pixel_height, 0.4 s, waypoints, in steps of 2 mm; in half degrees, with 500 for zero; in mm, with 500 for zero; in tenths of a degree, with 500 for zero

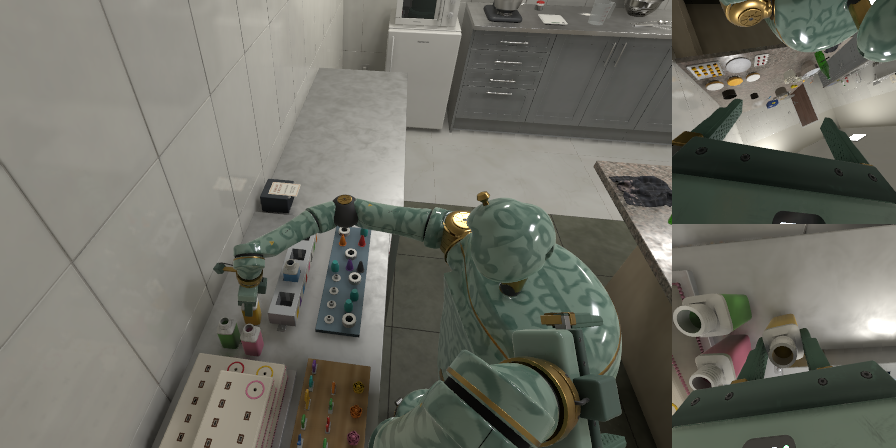R -247 951 657, -14 99 0, -1 0 100, 44. L 281 410 188, 81 48 34, -4 -54 84, 110. Base. Camera 1846, 0 69 72, 100 0 0

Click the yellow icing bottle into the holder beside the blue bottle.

R254288480500506501495 L598378718 B500500500
